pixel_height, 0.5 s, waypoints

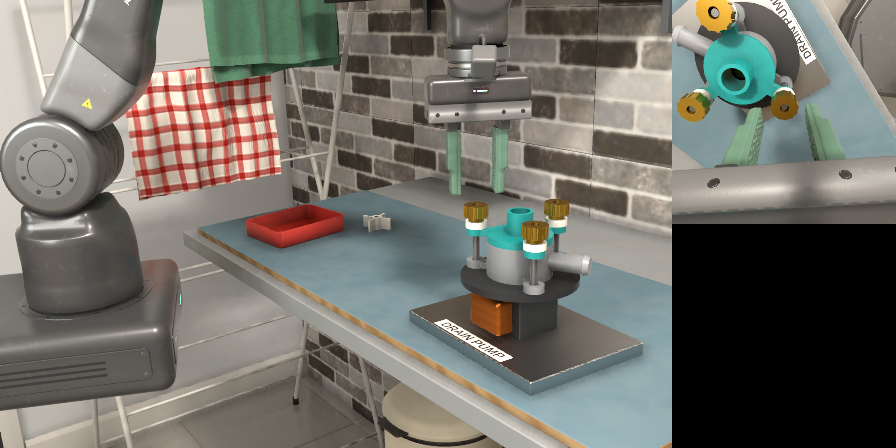R 148 215 837, 0 100 0, -100 0 1, 37. Camera 408, -2 29 96, 100 6 0

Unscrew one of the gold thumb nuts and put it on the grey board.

R475206164500501500500
